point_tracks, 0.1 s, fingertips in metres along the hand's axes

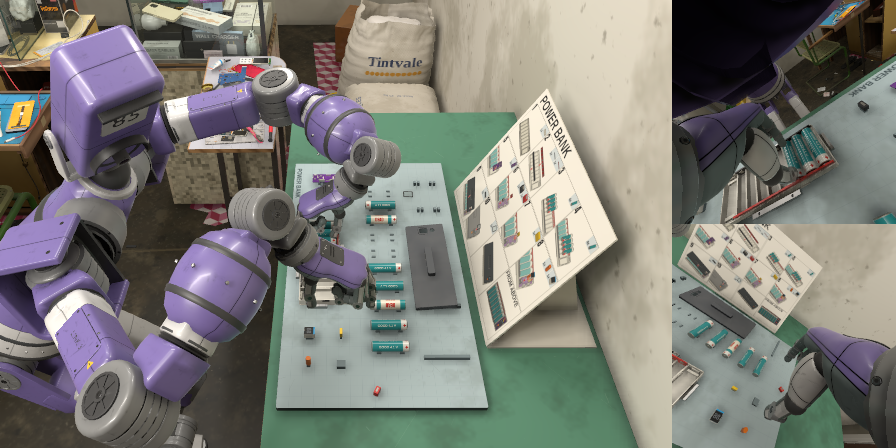R 8 119 973, 1 74 68, 100 0 -1, 51, tips 15 2 124, 15 92 126, 6 44 75, -10 41 66. L -32 17 1255, 1 74 68, 100 -1 0, 23, tips 15 -20 124, 15 -72 125, 7 -44 74, -10 -40 66. Base. Camera 911, -1 -73 -68
0: (340.1, 244.7, 0.892)
1: (317.2, 300.3, 0.973)
2: (363.4, 300.2, 0.973)
3 thumb: (0.015, 0.002, 0.124)
4 index: (0.015, 0.092, 0.126)
5 middle: (0.006, 0.044, 0.075)
6 ring: (-0.010, 0.041, 0.066)
10: (316.9, 184.9, 1.174)
11: (329.6, 231.6, 1.255)
12: (308.2, 231.9, 1.255)
13 thumb: (0.015, -0.020, 0.124)
14 index: (0.015, -0.072, 0.125)
15 middle: (0.007, -0.044, 0.074)
16 ring: (-0.010, -0.040, 0.066)
base: (0.000, 0.000, 0.000)

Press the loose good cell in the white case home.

0: (340.4, 244.8, 0.892)
1: (317.4, 300.4, 0.973)
2: (363.6, 300.3, 0.973)
3 thumb: (0.015, 0.002, 0.125)
10: (317.3, 180.3, 1.166)
11: (331.4, 227.4, 1.248)
12: (307.1, 228.1, 1.247)
13 thumb: (0.014, -0.017, 0.124)
14 index: (0.014, -0.080, 0.126)
16 ring: (-0.010, -0.040, 0.067)
